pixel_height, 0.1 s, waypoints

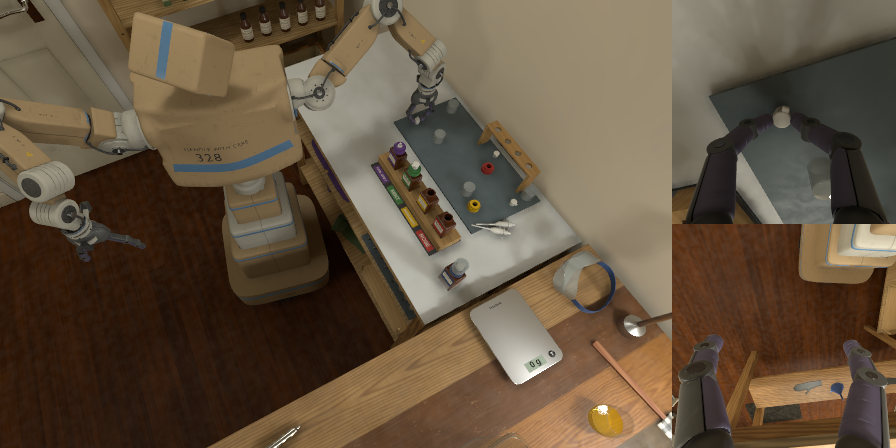R -619 959 381, 0 100 0, 97 0 25, 126, tips 0 -74 146, 0 74 147. L 295 1112 969, 0 100 0, 98 0 20, 17, tips 0 15 146, 0 -19 147. Base. Camera 1145, -1 90 43, 100 1 0

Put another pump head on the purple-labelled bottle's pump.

R112250185500500500500 L419116057500500500484t500492496i500515494 B500500500
